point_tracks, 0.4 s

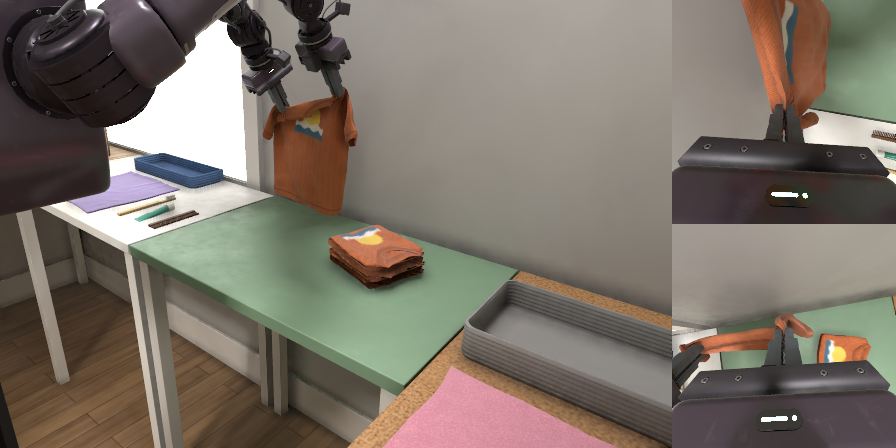R 2 -299 1088, 32 64 70, 72 31 -61, 2. L -131 -293 1207, 31 64 71, -68 67 -31, 3. Base. Camera 482, 2 -93 -38
0: (317.5, 40.6, 1.004)
1: (332.4, 88.2, 1.095)
2: (339.6, 89.7, 1.081)
10: (262.0, 62.7, 1.122)
11: (278.7, 107.7, 1.204)
12: (285.4, 102.1, 1.211)
base: (0.000, 0.000, 0.000)

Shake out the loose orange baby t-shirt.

0: (315.4, 47.2, 1.004)
1: (330.9, 94.4, 1.094)
2: (337.4, 95.8, 1.081)
10: (259.9, 68.8, 1.122)
11: (277.0, 113.0, 1.204)
12: (283.1, 107.9, 1.210)
